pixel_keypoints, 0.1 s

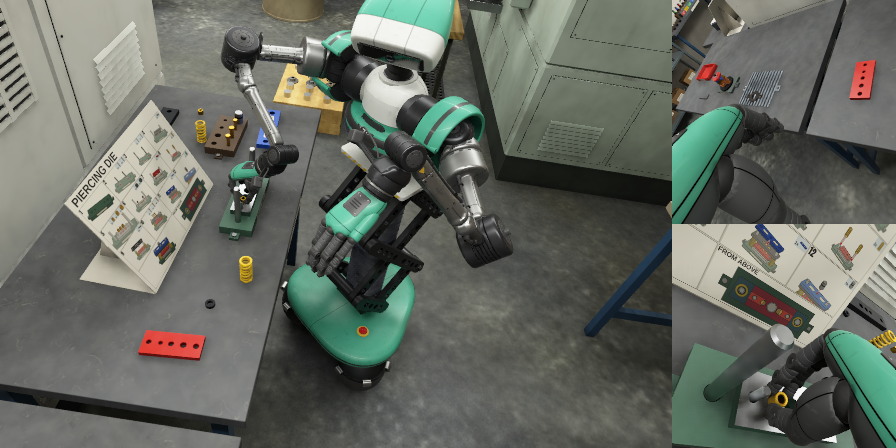R -264 -73 1354, -15 67 72, -91 -38 15, 8, tips 16 32 124, 24 52 126, 6 57 125, -10 43 56, -22 42 51. L 3 46 891, -11 70 71, 78 -38 50, 96, tips 15 12 123, 21 -106 124, 4 -106 125, -13 -107 122, -28 -104 102. Base. Camera 1849, 11 -70 -70

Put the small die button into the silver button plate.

R407410498411462498401455499t500499500i500502500m500501500r500500500l501499501 L509465500 B500500500
